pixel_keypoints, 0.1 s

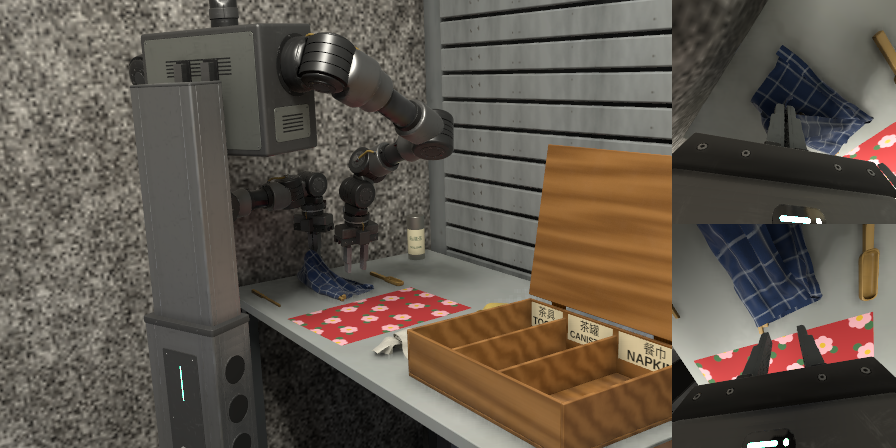R 53 114 2112, -1 95 32, 87 -15 46, 36. L -60 88 2283, 6 98 21, 85 6 -52, 3. Base. Camera 639, -6 -98 -21

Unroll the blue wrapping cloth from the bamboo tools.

L470480501478540501469539502 B500500500
